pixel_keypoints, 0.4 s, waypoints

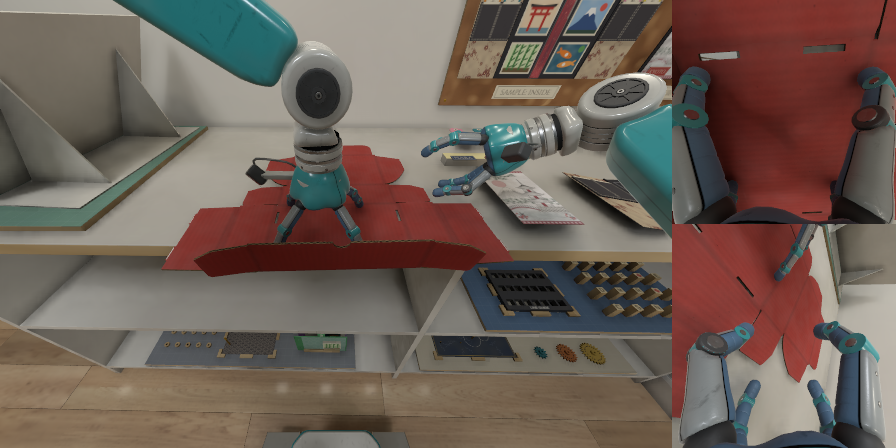R 187 -102 413, -79 18 58, 10 -90 42, 86, tips 0 -50 124, 49 0 123, 0 50 123, -50 0 123. L -23 11 379, -1 72 69, -68 -51 52, 126, tips 0 90 112, 90 0 112, 0 -90 112, -90 0 112. Base. Head 0 42. Camera 1064, 0 -74 -67

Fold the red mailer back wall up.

R682378500602454497597382503t500500500i500500500m500500500r500500500 L481422463459473486516548513t500500499i501500500m500502501r501500501 B500500500 E500496
